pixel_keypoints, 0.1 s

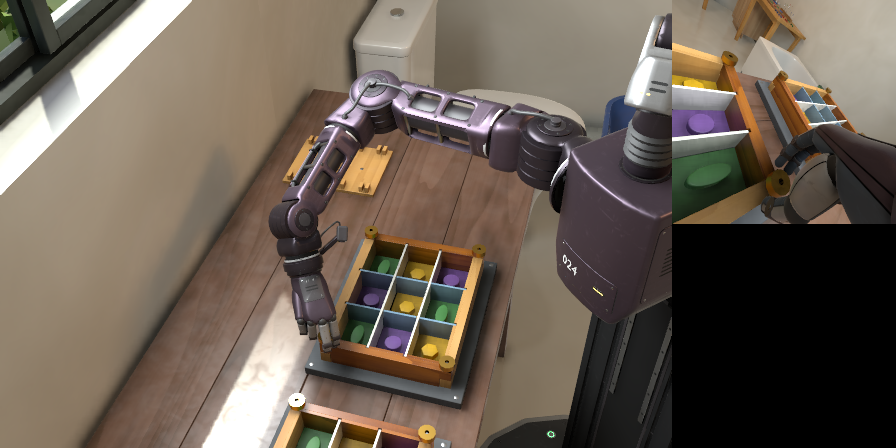R -16 183 1290, 8 74 67, 27 63 -73, 32, tips 12 17 104, 20 61 105, 5 62 105, -8 33 55, -18 32 50. Base. Camera 1076, -7 -74 -67

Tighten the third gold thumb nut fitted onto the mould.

R483588500486649498492676503t500505500i500496500m500496500r500500500l500500499 B500500500
